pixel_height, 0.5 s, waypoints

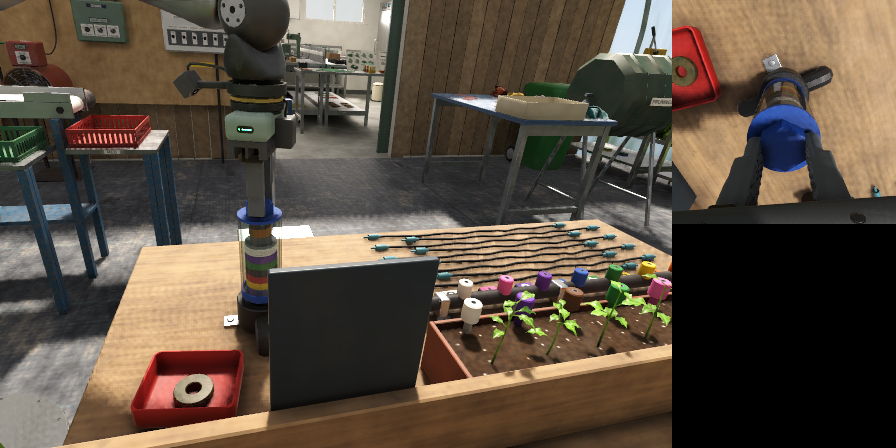R -90 200 489, 1 100 0, 7 0 100, 32. Camera 397, 2 42 91, 100 -6 0

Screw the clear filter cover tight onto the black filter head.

R260200198500513500469
